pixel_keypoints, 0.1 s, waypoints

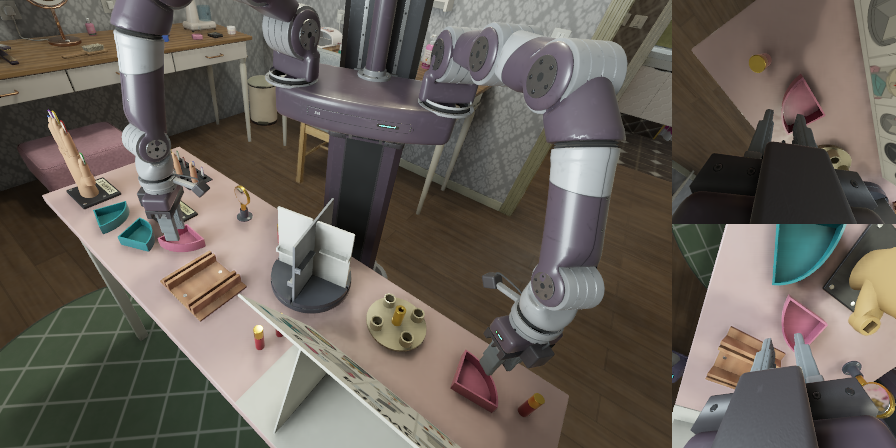R -374 14 764, -9 75 66, -7 -66 74, 30. L 290 249 591, -9 75 66, -97 8 -23, 30. Base. Camera 618, 9 -75 -66

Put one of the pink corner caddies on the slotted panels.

R327446503336519503343498503 L691651500 B500500500
